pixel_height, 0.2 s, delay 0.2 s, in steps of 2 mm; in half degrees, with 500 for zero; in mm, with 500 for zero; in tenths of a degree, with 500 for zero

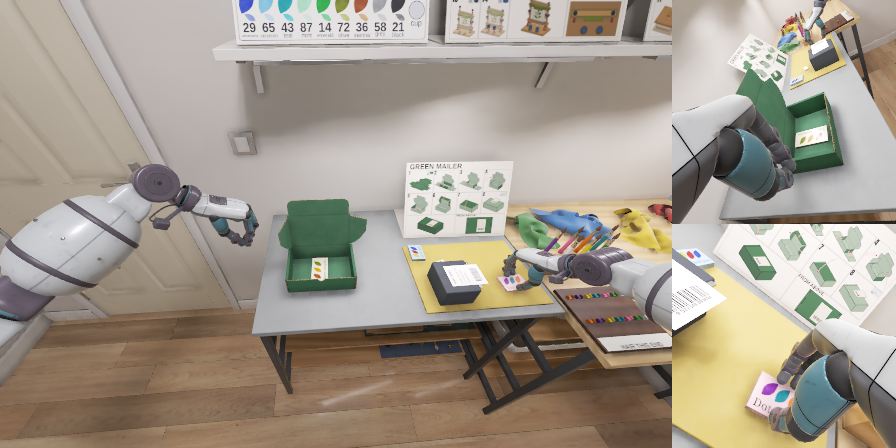R 599 686 478, 0 100 2, -14 -2 99, 34, tips 21 31 153, 30 84 154, 6 88 154. L -263 504 484, 8 100 3, -92 9 -39, 0, tips 21 -50 153, 30 -65 155, 6 -63 154. Base. Camera 1524, 0 67 74, 100 0 0

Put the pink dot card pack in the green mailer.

R520271438500500500485t501509498i500496499m500497499 L243239510t501497500i500502499m500500500 B500500500
